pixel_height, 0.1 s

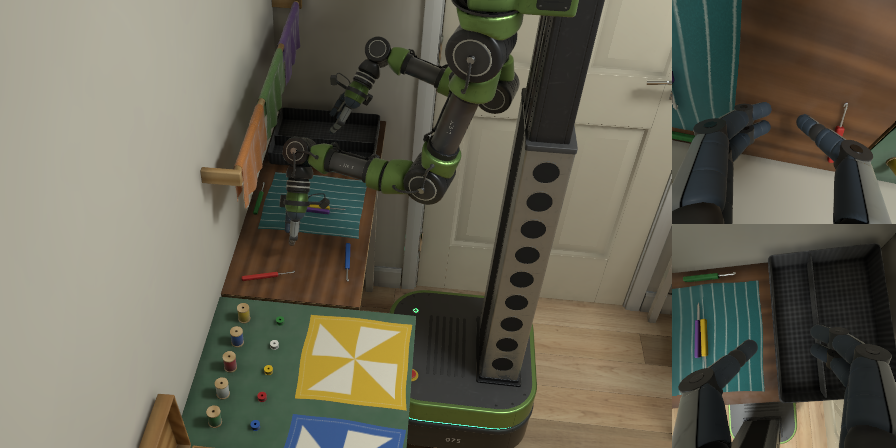R 1 1344 1908, -49 87 7, 13 0 99, 59, tips 0 -39 145, 12 37 147, -12 37 147. L -113 1448 1539, -13 99 3, 3 3 -100, 28, tips 0 23 145, 12 -22 146, -12 -22 147. Base. Camera 1506, 0 68 74, 100 0 0

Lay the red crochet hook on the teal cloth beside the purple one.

R335120162500500500501t500500500i500501500m500501500 L285245058501495504501t500500500i500500500m500500500 B500500500
